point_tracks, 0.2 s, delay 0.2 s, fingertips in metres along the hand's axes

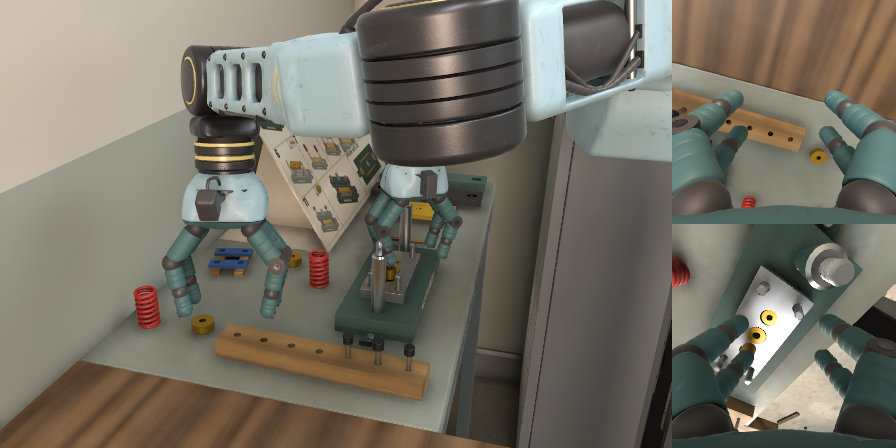R 104 32 887, 0 92 40, 95 -12 27, 59, tips 19 -38 131, 19 38 131, -19 38 131, -19 -38 131. L -110 77 668, 0 98 20, -100 -1 5, 69, tips 19 42 131, 19 -42 131, -19 -43 131, -19 43 131. Base. Camera 1273, -1 -92 -40
0: (414.4, 163.5, 0.840)
1: (383.4, 250.2, 0.876)
2: (436.3, 242.7, 0.898)
3 thumb: (0.019, -0.038, 0.131)
4 index: (0.019, 0.038, 0.131)
5 middle: (-0.019, 0.038, 0.131)
6 ring: (-0.019, -0.038, 0.131)
10: (225.0, 182.8, 0.643)
11: (186.7, 296.6, 0.670)
12: (271.2, 298.0, 0.666)
13 thumb: (0.019, 0.042, 0.131)
14 index: (0.019, -0.042, 0.131)
15 middle: (-0.019, -0.043, 0.131)
16 ring: (-0.019, 0.043, 0.131)
base: (0.000, 0.000, 0.000)

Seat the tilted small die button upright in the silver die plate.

0: (415.1, 163.7, 0.843)
1: (384.7, 250.0, 0.881)
2: (437.4, 242.2, 0.902)
6 ring: (-0.019, -0.034, 0.131)
10: (225.0, 182.9, 0.643)
11: (186.4, 296.7, 0.670)
12: (271.3, 298.1, 0.666)
14 index: (0.019, -0.043, 0.131)
